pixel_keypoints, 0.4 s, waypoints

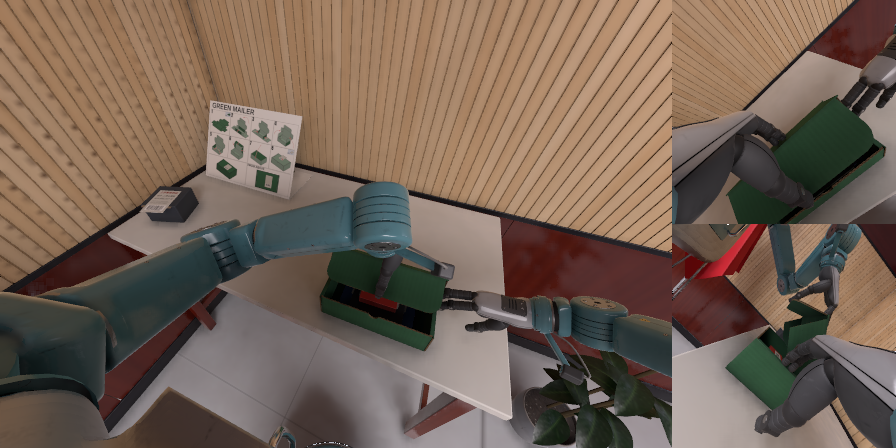R 262 203 538, -44 45 77, -81 -58 -12, 80, tips 15 -1 124, 21 95 125, 4 95 125. L 96 96 478, -5 80 60, -37 55 -75, 84, tips 15 0 126, 21 -99 126, 4 -100 125. Base. Head 22 44. Camera 1364, 0 -72 -69

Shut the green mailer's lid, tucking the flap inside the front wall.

R667623514631655508601624516t500500500i501490501m501494500 L559502506542601515552549502t500498500i500501500m500502500 B500500500 E499500
